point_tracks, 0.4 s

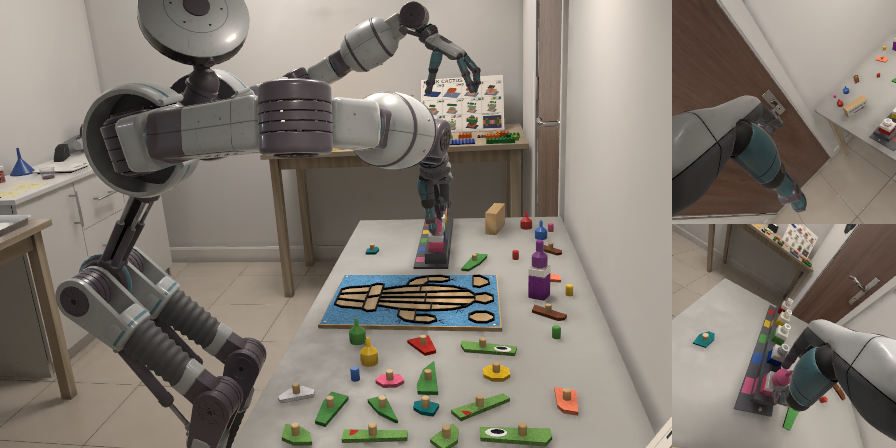R 237 -7 1527, 9 95 29, 39 -30 87, 21, tips 21 30 153, 23 87 155, 9 54 93. L 355 -422 1989, 9 95 29, -87 -7 48, 119, tips 22 14 152, 30 -130 154, 6 -130 154. Base. Camera 557, -8 -95 -29
0: (432.2, 170.7, 1.493)
1: (432.4, 222.5, 1.510)
2: (436.7, 217.5, 1.545)
3: (0.021, 0.030, 0.153)
4: (0.023, 0.087, 0.155)
5: (0.009, 0.054, 0.093)
10: (448.1, 46.9, 1.955)
11: (428.3, 87.7, 2.023)
12: (471.4, 86.0, 1.956)
13: (0.022, 0.014, 0.152)
14: (0.030, -0.130, 0.154)
15: (0.006, -0.130, 0.154)
base: (0.000, 0.000, 0.000)

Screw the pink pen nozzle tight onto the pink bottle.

0: (432.5, 171.0, 1.493)
1: (437.4, 222.6, 1.508)
2: (431.9, 218.1, 1.547)
4: (0.022, 0.087, 0.155)
10: (448.3, 47.1, 1.955)
11: (428.4, 87.9, 2.023)
12: (471.5, 86.3, 1.956)
